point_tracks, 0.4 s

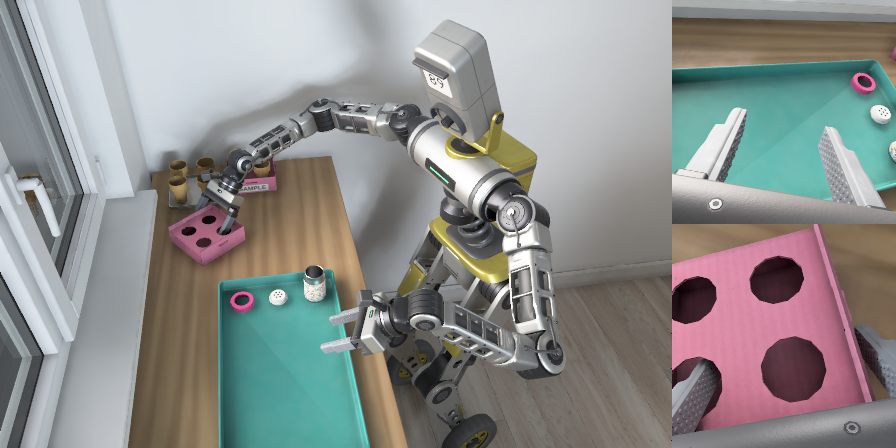R -370 4 1718, -48 87 10, -72 -45 53, 110. L -7 217 1168, -81 30 51, 23 -64 74, 60. Base. Camera 1147, 0 -76 -65
0: (226.5, 187.9, 1.705)
1: (221.4, 234.7, 1.683)
2: (194.3, 214.2, 1.752)
10: (383.0, 319.4, 1.107)
11: (336.0, 317.4, 1.197)
12: (326.7, 348.8, 1.138)
base: (0.000, 0.000, 0.000)

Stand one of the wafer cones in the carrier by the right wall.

0: (232.0, 175.4, 1.697)
1: (226.9, 222.2, 1.675)
2: (199.5, 202.2, 1.744)
10: (382.9, 319.4, 1.107)
11: (335.9, 317.3, 1.197)
12: (326.6, 348.8, 1.138)
